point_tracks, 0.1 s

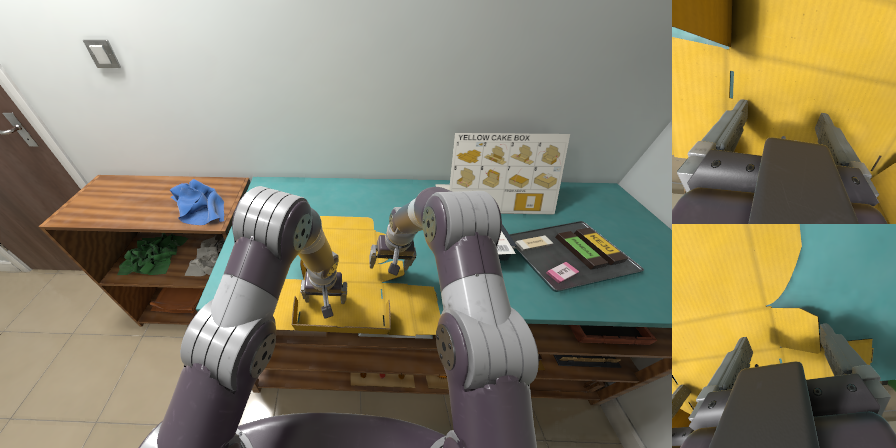R 162 122 862, -2 58 81, 100 5 -1, 94. L -32 215 826, 1 58 81, 100 3 -3, 94. Base. Camera 1542, 0 -72 -69
0: (395.8, 242.0, 0.765)
1: (369.3, 261.8, 0.863)
2: (406.6, 263.8, 0.862)
10: (322.3, 279.0, 0.729)
11: (343.7, 297.1, 0.824)
12: (304.8, 295.7, 0.828)
base: (0.000, 0.000, 0.000)

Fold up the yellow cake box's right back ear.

0: (395.3, 241.8, 0.765)
1: (368.0, 261.3, 0.862)
2: (405.1, 263.9, 0.863)
10: (322.3, 281.6, 0.735)
11: (343.7, 299.4, 0.830)
12: (305.2, 298.1, 0.834)
